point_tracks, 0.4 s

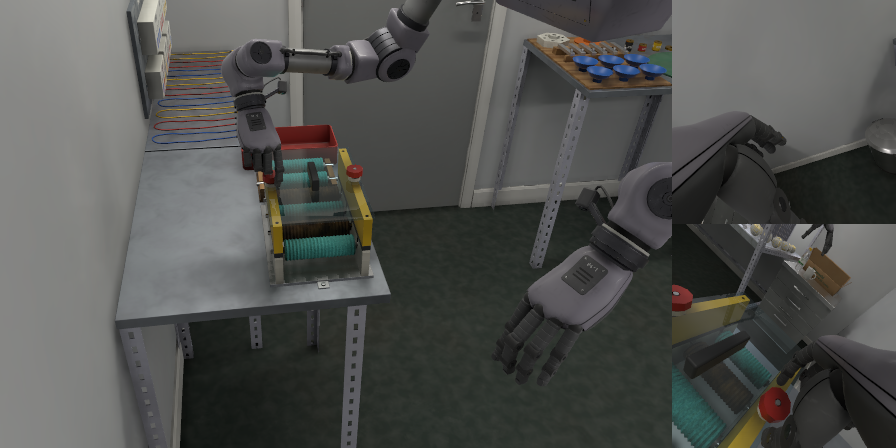R -141 -104 1277, -3 81 58, 38 54 -75, 32, tips 14 15 124, 23 78 126, 5 44 69, -11 40 62, -27 38 56. L 255 147 754, -2 81 58, 88 -25 39, 96, tips 15 12 123, 26 -105 124, 5 -106 125, -16 -106 122, -40 -102 103. Base. Camera 836, 2 -81 -58
0: (265.5, 121.2, 1.207)
1: (264.2, 167.5, 1.296)
2: (271.6, 179.3, 1.257)
3: (0.014, 0.015, 0.124)
4: (0.023, 0.078, 0.126)
5: (0.005, 0.044, 0.069)
6: (-0.011, 0.040, 0.062)
7: (-0.027, 0.038, 0.056)
10: (564.2, 266.6, 0.685)
11: (574.7, 326.4, 0.777)
12: (504.4, 357.2, 0.732)
13: (0.015, 0.012, 0.123)
14: (0.026, -0.105, 0.124)
15: (0.005, -0.106, 0.125)
16: (-0.016, -0.106, 0.122)
17: (-0.040, -0.102, 0.103)
base: (0.000, 0.000, 0.000)

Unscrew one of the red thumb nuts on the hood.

0: (263.3, 125.5, 1.193)
1: (262.3, 172.0, 1.282)
2: (269.3, 184.1, 1.243)
5: (0.005, 0.044, 0.074)
6: (-0.012, 0.040, 0.065)
7: (-0.027, 0.037, 0.059)
